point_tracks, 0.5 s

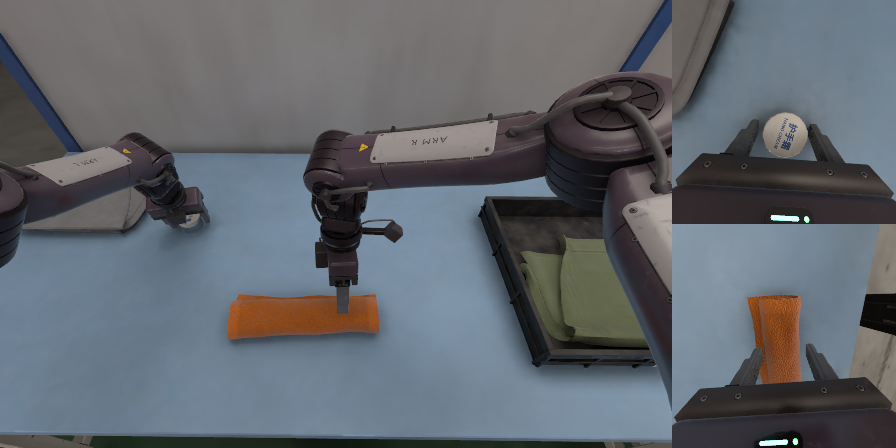R 10 130 627, 1 83 56, 5 56 -82, 62. L -369 -9 836, -8 39 92, 97 -17 16, 71. Base. Head 0 49. Camera 646, 0 -66 -76
0: (340.4, 241.5, 0.560)
1: (338.9, 276.7, 0.661)
2: (341.8, 308.4, 0.594)
10: (171.0, 197.5, 0.726)
11: (207.4, 216.4, 0.843)
12: (169.9, 222.5, 0.829)
base: (0.000, 0.000, 0.000)
head: (0.001, 0.851)

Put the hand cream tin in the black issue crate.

0: (321.0, 250.2, 0.543)
1: (322.3, 273.5, 0.661)
2: (323.8, 319.3, 0.582)
10: (171.0, 197.4, 0.725)
11: (206.3, 216.4, 0.842)
12: (171.3, 222.1, 0.829)
